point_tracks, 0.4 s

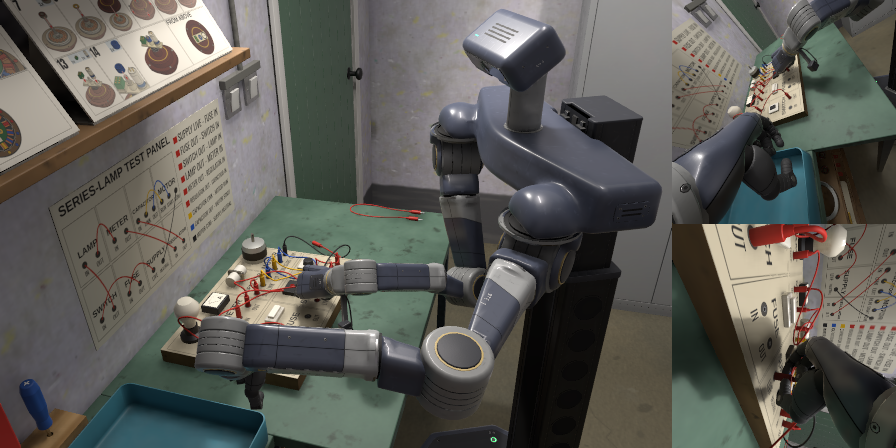R -44 168 1376, 10 24 97, -99 -3 11, 0, tips 15 37 105, 18 58 109, 6 45 63, -10 43 56, -22 42 51. L -127 281 961, 5 87 50, 4 50 -87, 10, tips 18 -30 106, 18 -65 108, 6 -44 75, -10 -40 66, -21 -39 59. Base. Camera 874, -5 -87 -50
0: (309.4, 287.1, 1.260)
1: (320.6, 293.9, 1.375)
2: (312.2, 293.6, 1.377)
3: (0.015, 0.037, 0.105)
4: (0.018, 0.058, 0.109)
5: (0.006, 0.045, 0.063)
6: (-0.010, 0.043, 0.056)
7: (-0.022, 0.042, 0.051)
10: (249.5, 337.1, 0.902)
11: (257.7, 399.4, 0.949)
12: (259.1, 386.0, 0.974)
13: (0.018, -0.030, 0.106)
14: (0.018, -0.065, 0.108)
15: (0.006, -0.044, 0.075)
16: (-0.010, -0.040, 0.066)
17: (-0.021, -0.039, 0.059)
base: (0.000, 0.000, 0.000)

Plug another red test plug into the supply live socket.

0: (308.7, 288.2, 1.261)
1: (320.7, 294.9, 1.376)
2: (312.4, 294.7, 1.378)
3: (0.017, 0.047, 0.100)
4: (0.021, 0.046, 0.102)
10: (249.0, 337.4, 0.902)
11: (257.2, 399.8, 0.948)
12: (258.6, 386.3, 0.974)
15: (0.006, -0.043, 0.075)
